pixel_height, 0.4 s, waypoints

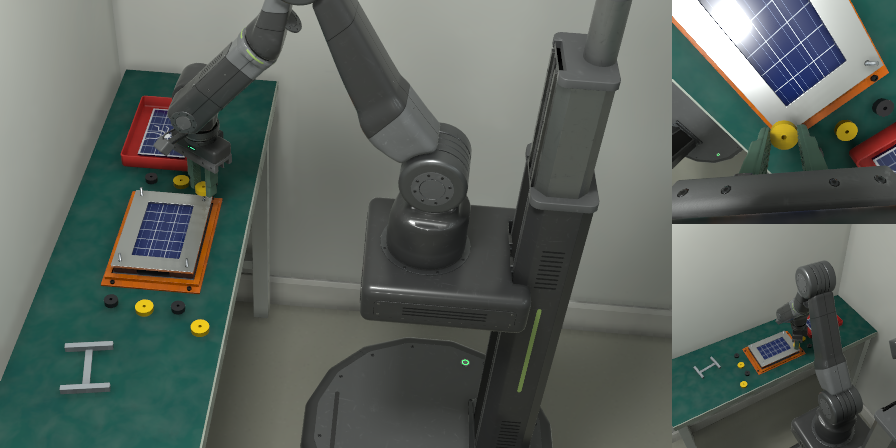R -202 1308 1522, 0 100 0, -79 0 62, 30. Base. Camera 1376, 3 68 74, 100 -4 0

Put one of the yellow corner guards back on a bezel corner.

R203185066500500500495 B500500500
